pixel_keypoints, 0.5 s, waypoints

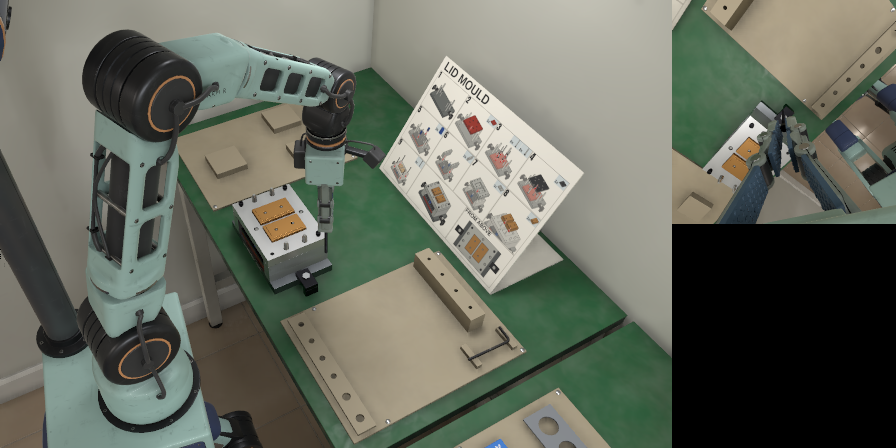R -18 -9 1181, -1 69 72, -5 72 -69, 8. Base. Camera 1059, 1 -68 -73

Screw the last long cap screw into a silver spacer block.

R434403517434473512441482520 B500500500
